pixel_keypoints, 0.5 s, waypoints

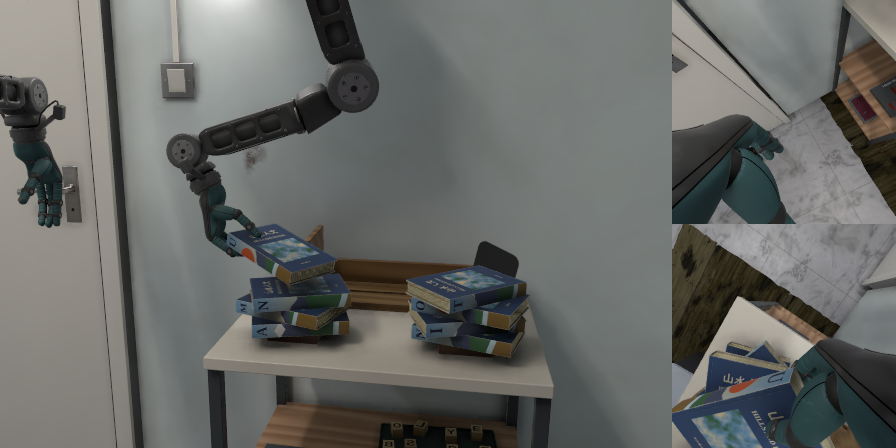R -167 34 1285, 89 44 -11, -39 87 30, 21, tips 17 29 124, 21 66 124, 4 65 124, -12 64 121. L -584 -27 1269, -1 94 -35, -9 -35 -93, 96, tips 15 12 123, 21 -106 124, 4 -106 125, -13 -107 122. Base. Camera 507, 0 -97 -23

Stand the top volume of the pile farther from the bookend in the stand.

R393420457440481476431493473t499533485i499482494m500492498r501497499 L215396500t500500500r500500500 B500500500
